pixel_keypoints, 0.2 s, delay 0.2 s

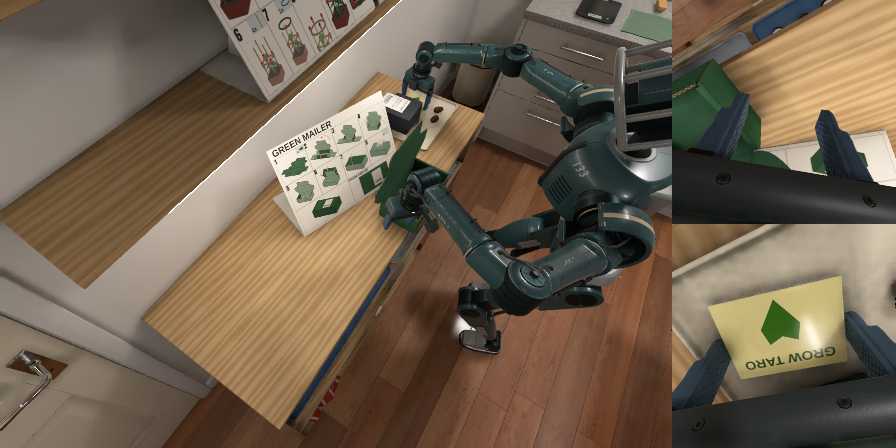R 320 -502 1493, 0 53 85, 73 58 -36, 99. L 173 -4 1031, -14 44 89, -95 18 -24, 60. Base. Camera 1863, 0 -53 -85

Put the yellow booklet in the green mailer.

R584271491568302491588320493 L574465500 B500500500
